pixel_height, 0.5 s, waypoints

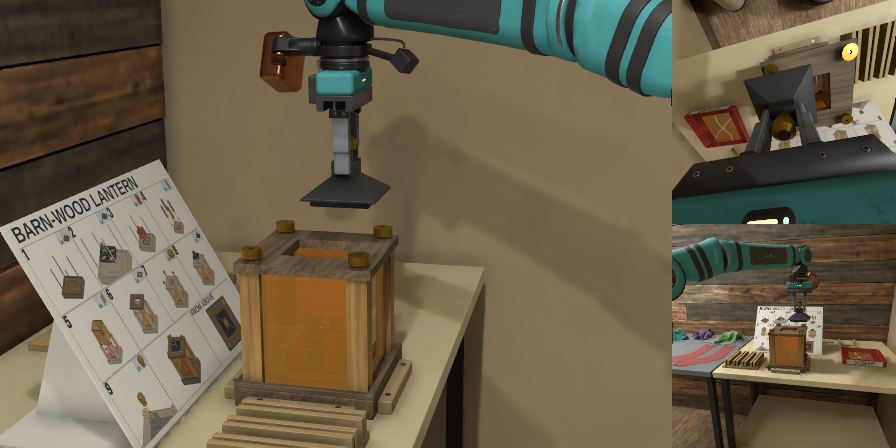R 10 227 1232, 0 100 0, -26 1 -97, 31. Camera 518, 0 24 97, 100 2 0

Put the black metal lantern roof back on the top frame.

R317183272500500501489
